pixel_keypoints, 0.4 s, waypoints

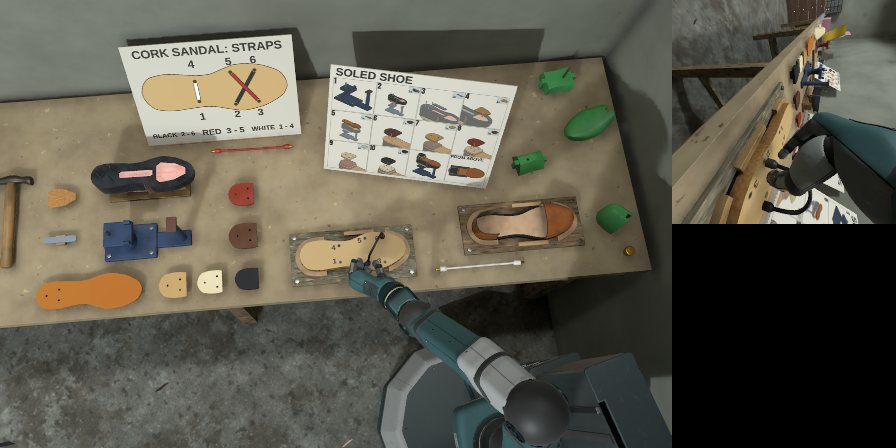R 75 94 1451, 10 -48 87, -99 -14 4, 11, tips 15 28 124, 15 66 126, 6 43 74. Base. Camera 1482, 0 -28 -96

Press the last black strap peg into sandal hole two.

R527599501535558501526556501t500506500i501490500m500500500 B500500500
